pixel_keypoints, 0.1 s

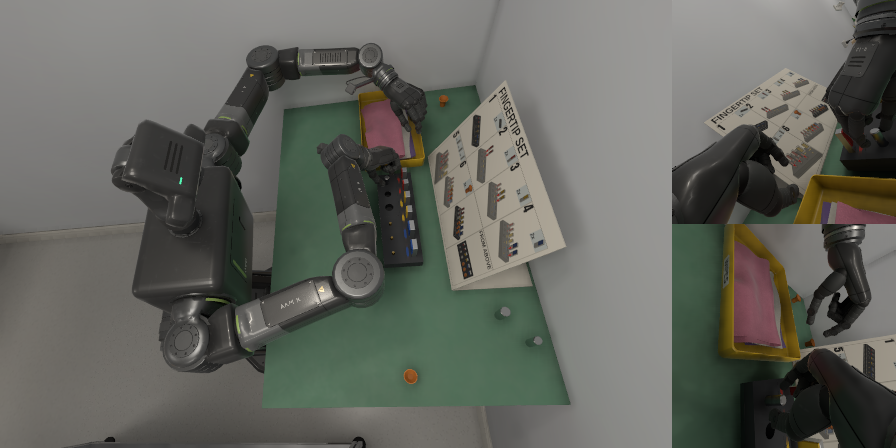R 145 -135 932, 42 57 71, 62 -75 24, 15, tips 15 25 124, 15 68 126, 7 43 74, -10 41 66, -22 39 59. L 220 -272 926, 44 71 55, -47 -34 81, 14, tips 15 -26 124, 15 -68 126, 6 -43 74, -10 -40 66, -21 -39 60. Base. Camera 846, -14 -44 -89

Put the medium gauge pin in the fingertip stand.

R534377486545433486553417488t500500500i500500500m500500500r500500500l500500499 L562298500571355504581357496t500500500i500501500m500500500r500500499l500500500 B500500500
